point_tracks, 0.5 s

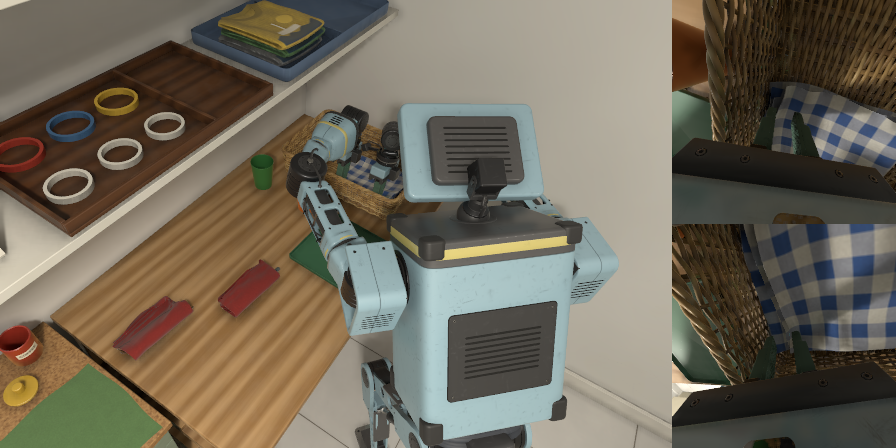R 132 -93 1460, -17 79 59, 50 -45 74, 23. L 18 -155 1506, -18 78 60, 50 -45 74, 23. Base. Camera 1867, 7 -67 -74
0: (385.1, 161.3, 1.389)
1: (373.2, 196.6, 1.444)
2: (379.0, 191.2, 1.476)
10: (347.5, 144.0, 1.434)
11: (343.6, 173.7, 1.521)
12: (337.3, 178.6, 1.490)
base: (0.000, 0.000, 0.000)

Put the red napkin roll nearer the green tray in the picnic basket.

0: (386.0, 157.8, 1.376)
1: (374.1, 193.4, 1.433)
2: (380.3, 187.2, 1.466)
10: (347.6, 140.4, 1.421)
11: (344.3, 169.9, 1.512)
12: (337.5, 175.4, 1.478)
